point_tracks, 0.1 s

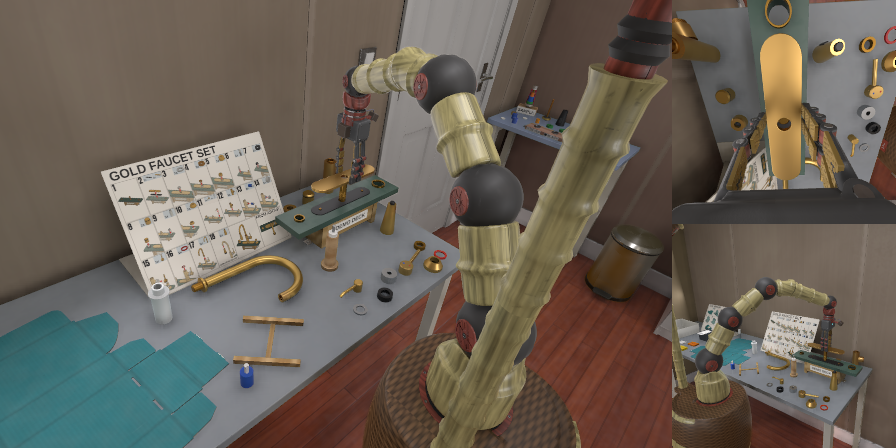R 36 -160 1299, -9 82 57, 69 46 -56, 55. Base. Camera 818, 9 -81 -57
0: (350.9, 134.8, 1.231)
1: (338.1, 166.5, 1.320)
2: (355.2, 176.1, 1.278)
base: (0.000, 0.000, 0.000)

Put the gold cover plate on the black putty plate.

0: (350.4, 139.3, 1.240)
1: (338.7, 171.1, 1.326)
2: (353.6, 179.6, 1.290)
